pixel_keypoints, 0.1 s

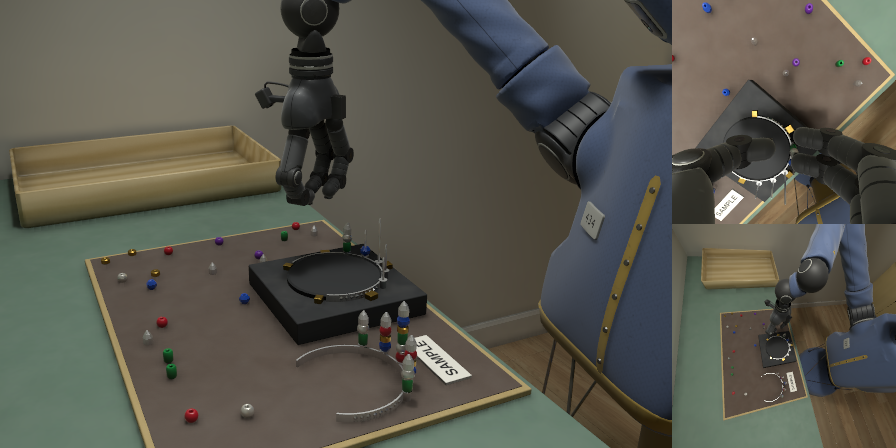R -32 -37 1023, 1 93 36, 46 -33 82, 17, tips 0 -21 159, 15 19 161, -15 19 160. Base. Camera 1262, 0 -93 -37

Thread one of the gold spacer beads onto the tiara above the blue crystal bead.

R439341514437466516447456512t500500500i500501500m500499500 B500500500
